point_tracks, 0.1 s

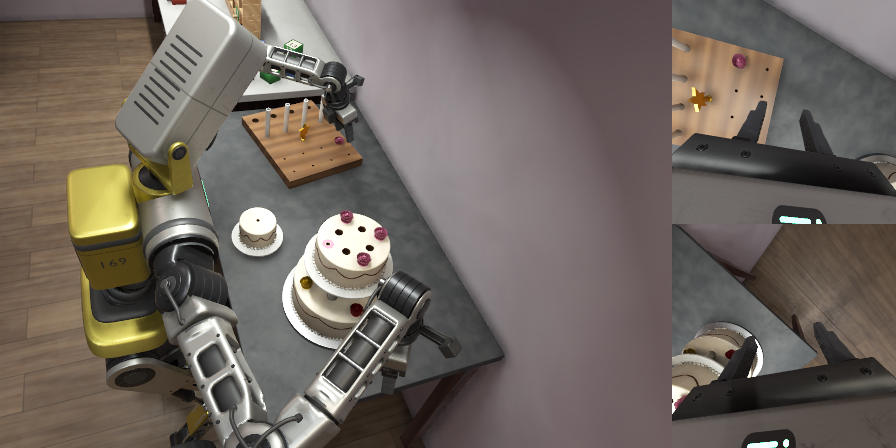R 100 248 866, 0 68 73, -25 71 -66, 80. L 24 -266 1421, 15 51 85, 54 68 -50, 47. Base. Camera 1062, 14 -65 -74
0: (398.0, 327.9, 0.779)
1: (396.2, 339.3, 0.899)
2: (386.2, 389.9, 0.834)
10: (337.3, 101.4, 1.319)
11: (349.8, 137.9, 1.404)
12: (337.2, 124.4, 1.438)
base: (0.000, 0.000, 0.000)

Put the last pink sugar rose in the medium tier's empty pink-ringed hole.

10: (336.9, 99.7, 1.369)
11: (349.3, 134.1, 1.457)
12: (335.6, 121.5, 1.488)
